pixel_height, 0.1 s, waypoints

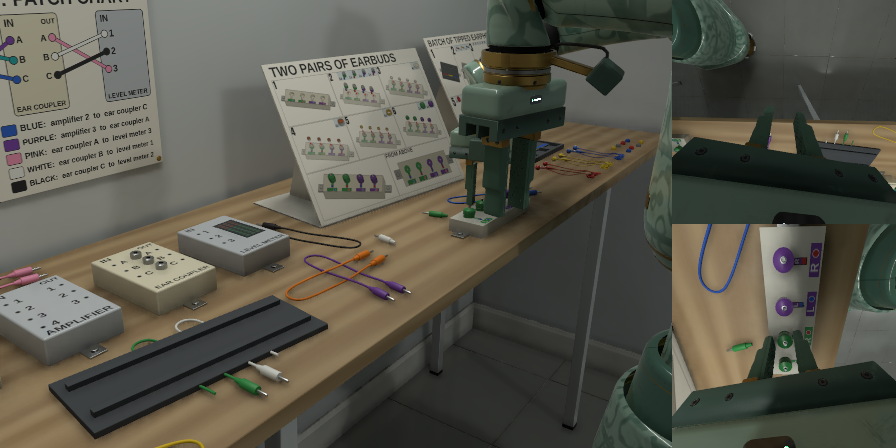R 254 362 1095, 0 100 -1, 89 -1 -45, 26. L 176 216 647, 1 100 -1, -77 0 -64, 29. Base. Camera 405, 0 35 94, 100 0 0

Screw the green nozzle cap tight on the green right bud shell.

R481198042500501500484 L506199189
